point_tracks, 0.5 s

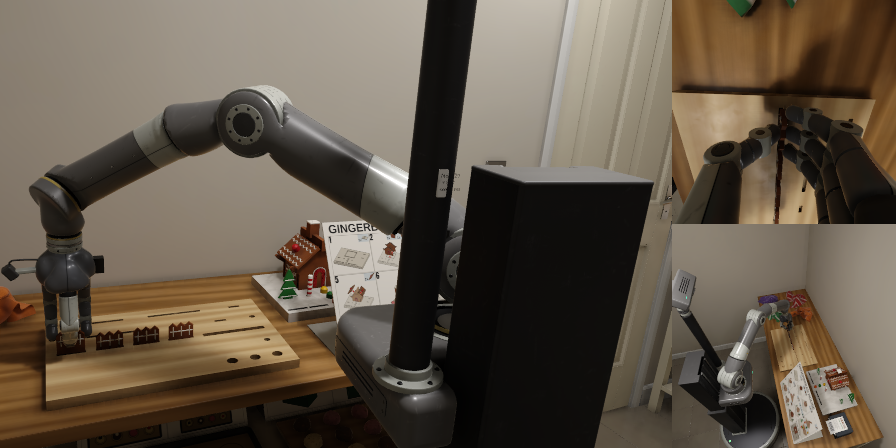R -513 206 1105, -11 93 35, -43 -36 83, 4, tips 0 -16 176, 30 10 178, 0 11 178, -30 9 178. Base. Camera 594, 7 -96 -26
0: (65.5, 273.8, 1.064)
1: (68.8, 333.1, 1.095)
2: (68.2, 326.8, 1.115)
3: (0.000, -0.016, 0.176)
4: (0.030, 0.010, 0.178)
5: (0.000, 0.011, 0.178)
6: (-0.030, 0.009, 0.178)
base: (0.000, 0.000, 0.000)

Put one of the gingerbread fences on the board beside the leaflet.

0: (71.8, 247.0, 1.059)
1: (74.9, 306.9, 1.093)
2: (74.3, 302.0, 1.109)
3: (0.000, -0.012, 0.175)
4: (0.030, 0.010, 0.177)
5: (0.000, 0.008, 0.178)
6: (-0.030, 0.007, 0.177)
